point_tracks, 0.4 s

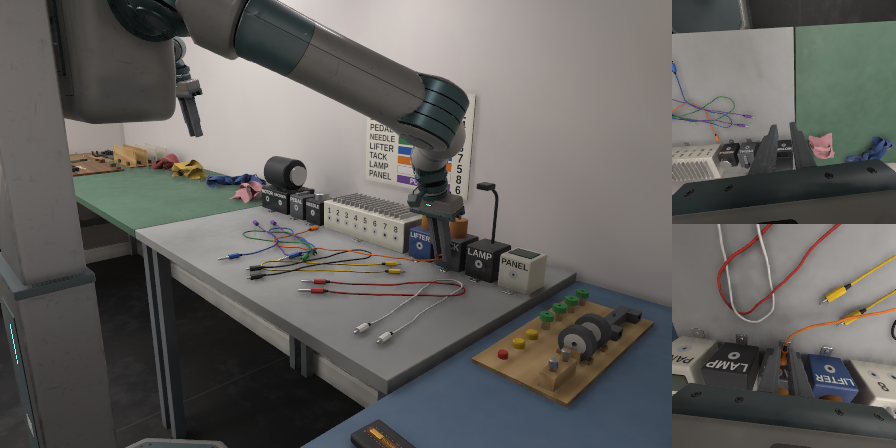R 267 75 1224, 22 86 45, -66 -21 72, 13. L -452 -295 1580, 15 89 43, -73 -19 66, 22. Base. Camera 460, 0 -96 -28
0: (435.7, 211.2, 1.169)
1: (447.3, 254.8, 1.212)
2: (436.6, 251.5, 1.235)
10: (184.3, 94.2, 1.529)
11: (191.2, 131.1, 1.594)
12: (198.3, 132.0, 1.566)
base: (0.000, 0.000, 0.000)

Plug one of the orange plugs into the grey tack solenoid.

0: (435.5, 210.4, 1.168)
1: (449.5, 254.7, 1.207)
2: (433.9, 249.8, 1.241)
10: (202.9, 105.9, 1.523)
11: (209.1, 142.5, 1.588)
12: (216.5, 143.6, 1.561)
